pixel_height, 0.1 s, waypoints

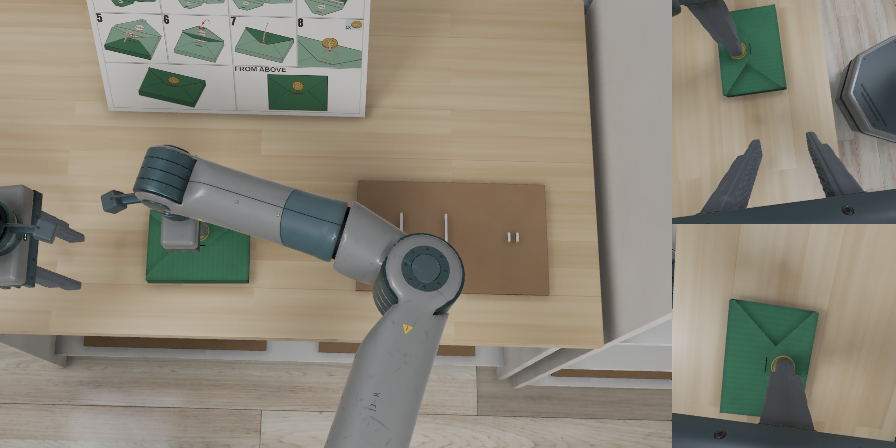R -208 1298 365, 0 100 3, 0 -3 100, 0. L -381 1244 299, 26 97 1, 1 0 -100, 60. Base. Camera 1335, 0 96 27, 100 0 0

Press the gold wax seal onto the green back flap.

R197227040500500500500 L071259090500500500500 B500499500
